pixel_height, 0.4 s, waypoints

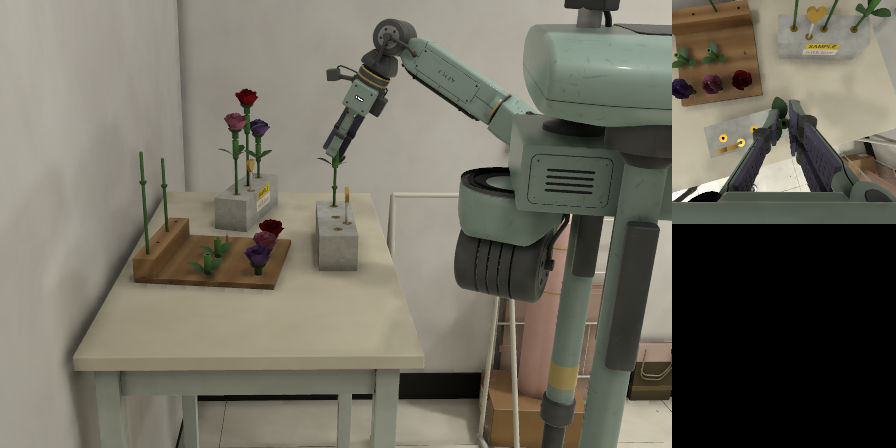R 6 336 1462, -44 89 10, 22 0 97, 12. Base. Camera 531, 1 32 95, 100 -2 0

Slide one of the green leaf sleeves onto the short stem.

R333164158500500500496 B500500500
